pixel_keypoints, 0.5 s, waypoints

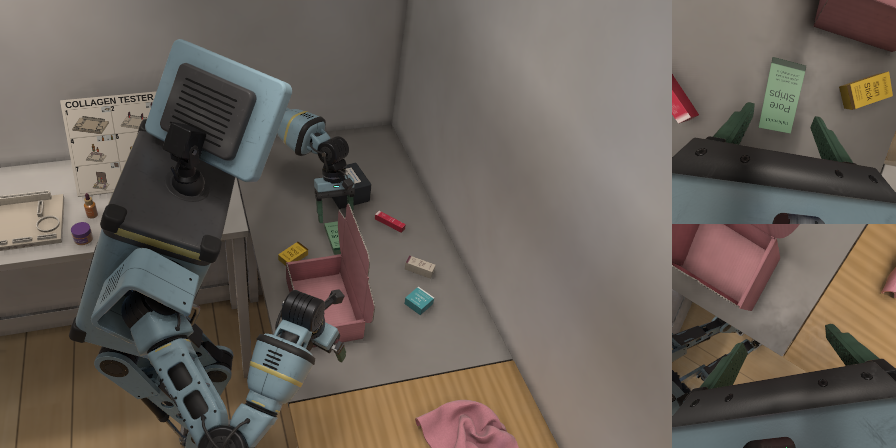R -38 277 1557, 14 48 86, 85 40 -36, 110. L -2 -23 2034, 3 91 42, -96 14 -23, 80. Base. Camera 1464, 5 -72 -69

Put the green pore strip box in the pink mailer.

R474650500 L500460510485517510517510510 B500500500
